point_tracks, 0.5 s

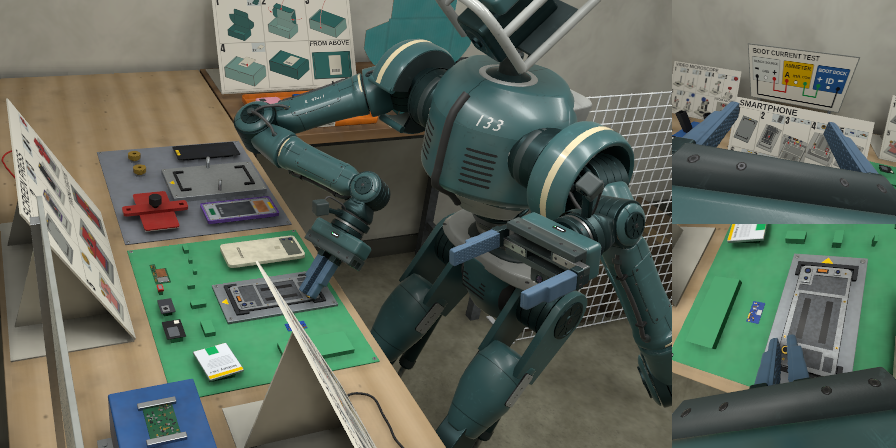R -47 118 1421, -52 85 -6, -73 -41 55, 10. L 184 60 919, -84 30 -46, -54 -36 76, 110. Base. Camera 862, 10 -85 -51
0: (343.9, 231.6, 1.428)
1: (315.1, 291.9, 1.413)
2: (303.4, 284.4, 1.429)
10: (564.6, 241.8, 0.974)
11: (455.7, 252.4, 0.968)
12: (533.4, 298.4, 0.870)
base: (0.000, 0.000, 0.000)

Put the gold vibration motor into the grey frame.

0: (343.7, 232.4, 1.428)
1: (318.0, 294.8, 1.409)
2: (300.4, 283.4, 1.434)
10: (564.5, 242.0, 0.974)
11: (455.6, 252.6, 0.968)
12: (533.2, 298.6, 0.870)
